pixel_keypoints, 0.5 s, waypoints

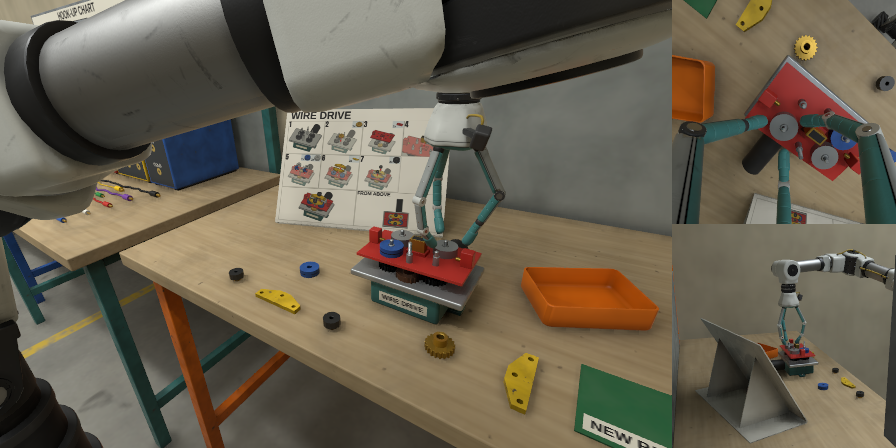R 176 18 563, 5 91 42, -89 -15 43, 47, tips 0 -30 199, 26 15 200, -26 15 200. Base. Camera 1205, -5 -90 -42

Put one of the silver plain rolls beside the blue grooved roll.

R614422514623534520593525506t500509500i494497500m509495500 B500500500
